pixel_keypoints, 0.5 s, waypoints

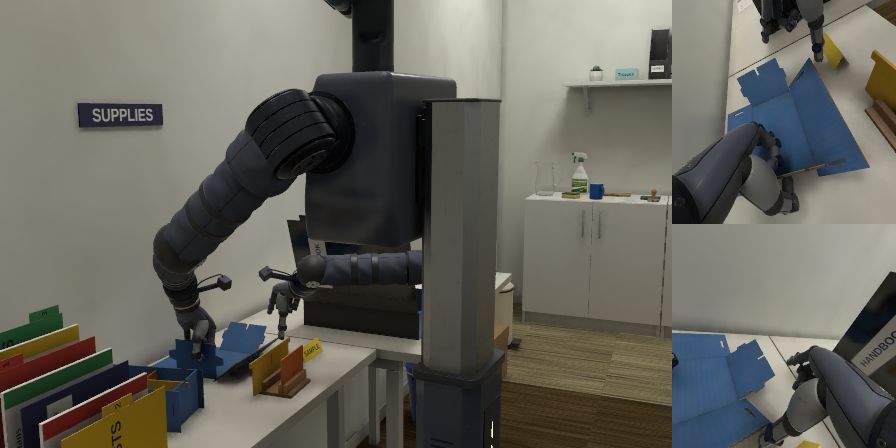R -148 241 1708, -25 91 32, -31 -39 86, 72, tips 15 -12 123, 15 106 124, 6 43 74, -10 40 66, -22 39 60. L -296 311 1572, 6 99 -14, -19 -13 -97, 32, tips 16 -21 107, 20 -35 72, 6 -101 124, -13 -109 121, -21 -39 60. Base. Camera 577, -1 -99 -15

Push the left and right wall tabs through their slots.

R452604502445681506436654501t501500500i500500500m500500500l500500500 L367637501363717494374717498t500500499i500500500m501496501r495493498l500500500 B500500500
